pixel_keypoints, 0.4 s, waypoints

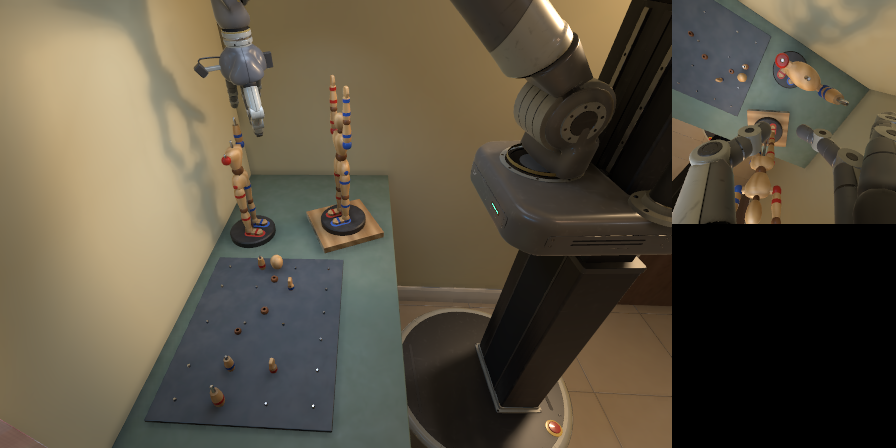R -199 -251 839, 4 74 67, -37 -61 70, 34, tips 0 -30 176, 30 120 161, 0 27 178, -30 124 157. Base. Camera 692, -4 -77 -63

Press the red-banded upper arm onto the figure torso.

R382296319400393329396374345t500500500i500506495m500500500r500500500 B500500500
